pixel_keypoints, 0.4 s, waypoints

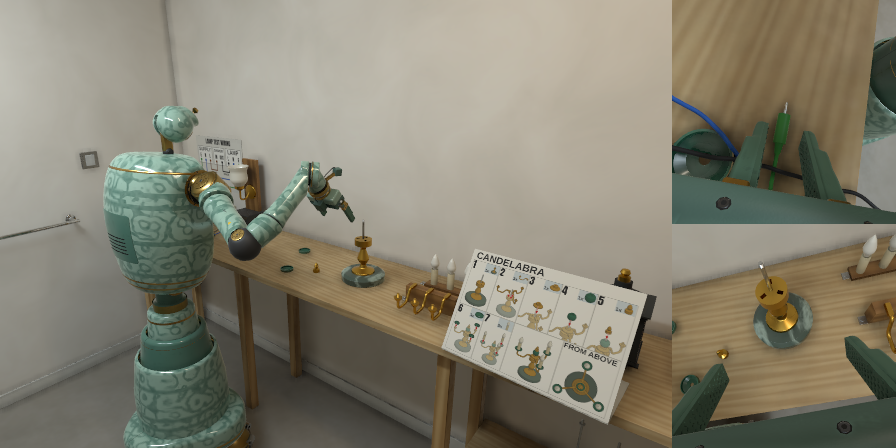R 4 -31 1461, 40 58 71, 78 19 -60, 110. L -652 59 2108, 48 87 -8, -59 26 -76, 31. Base. Camera 726, -1 -95 -31

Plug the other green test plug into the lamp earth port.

R485452500 L357490499364525500372520500
